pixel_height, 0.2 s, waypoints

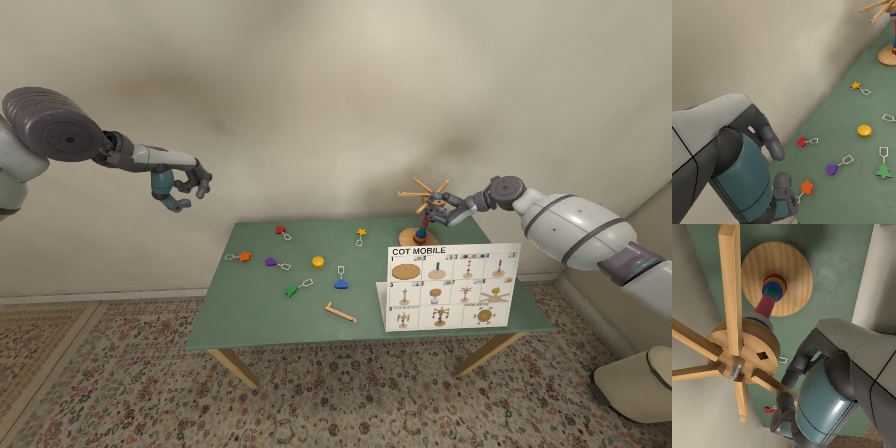R 329 518 651, -84 9 53, 1 99 -14, 0, tips 25 42 133, 27 70 135, 9 56 79. L -354 343 443, -1 100 1, -35 0 -94, 8, tips 24 -38 133, 26 -78 135, 9 -54 92. Base. Head -2 43. Camera 789, 0 69 73, 100 0 0

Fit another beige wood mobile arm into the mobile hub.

R423204270500504500499t501503499i501497498m500500501 L193201446500499500499t500500500i500500500m500500500 B500500500
